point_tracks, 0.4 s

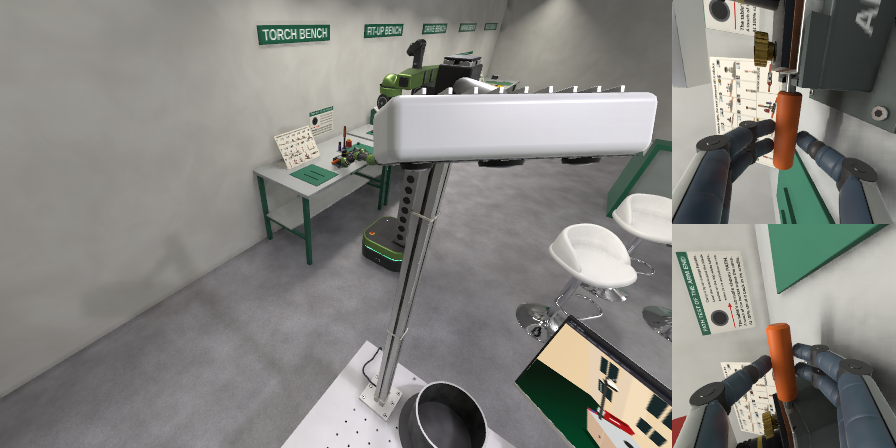R 161 -669 2652, -71 -18 68, 17 89 41, 21, tips 0 -21 145, 12 17 146, -12 18 146. L -8 -553 2486, -74 -20 64, 16 87 46, 21, tips 0 21 146, 12 -17 146, -12 -17 146. Base. Camera 1866, 1 -81 -59
0: (361.8, 152.4, 2.570)
1: (351.7, 150.1, 2.643)
2: (352.3, 154.5, 2.660)
3: (0.000, -0.021, 0.145)
4: (0.012, 0.017, 0.146)
5: (-0.012, 0.018, 0.146)
10: (344.5, 161.6, 2.409)
11: (334.5, 163.0, 2.495)
12: (333.8, 158.5, 2.476)
13: (0.000, 0.021, 0.146)
14: (0.012, -0.017, 0.146)
15: (-0.012, -0.017, 0.146)
base: (0.000, 0.000, 0.000)

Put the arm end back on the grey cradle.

0: (361.9, 152.6, 2.572)
1: (351.5, 149.5, 2.642)
2: (352.5, 155.6, 2.665)
3: (0.000, -0.030, 0.146)
4: (0.012, 0.026, 0.147)
5: (-0.012, 0.027, 0.147)
10: (344.5, 161.7, 2.410)
11: (334.7, 164.1, 2.500)
12: (333.7, 157.8, 2.474)
13: (0.000, 0.029, 0.145)
14: (0.012, -0.026, 0.146)
15: (-0.012, -0.026, 0.146)
